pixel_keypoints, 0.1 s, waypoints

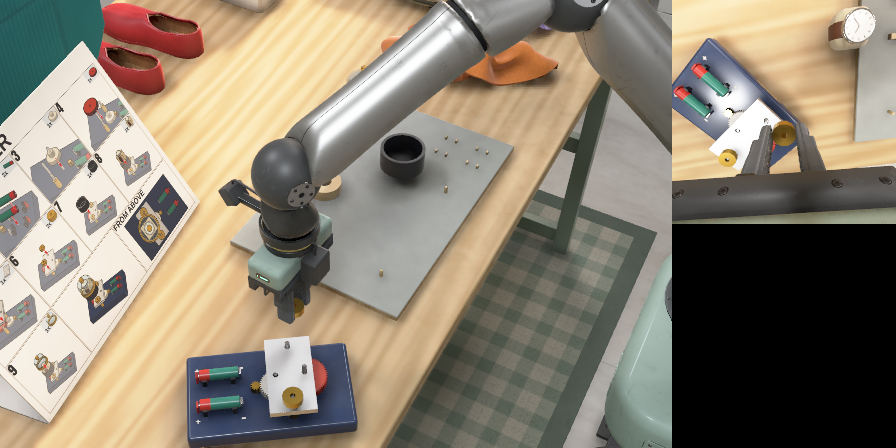R -52 100 1165, 0 69 73, 54 -61 58, 24. Base. Camera 1027, 0 -69 -73

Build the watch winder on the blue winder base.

R448538495448642501456625490 B500500500
